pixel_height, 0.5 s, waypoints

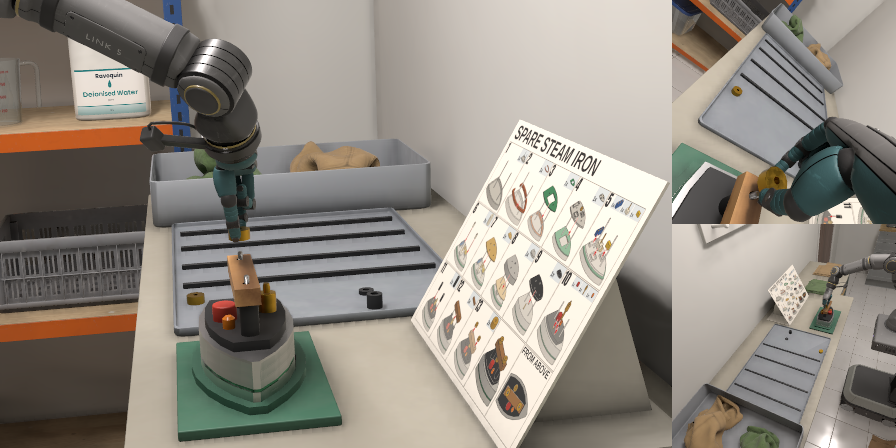R -126 295 1199, 0 100 1, 15 -1 99, 10, tips 13 23 104, 13 54 105, 6 38 53. Base. Camera 467, -1 24 97, 100 4 0

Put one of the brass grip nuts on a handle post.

R239231169500496500490t502515496i502485495m500500500
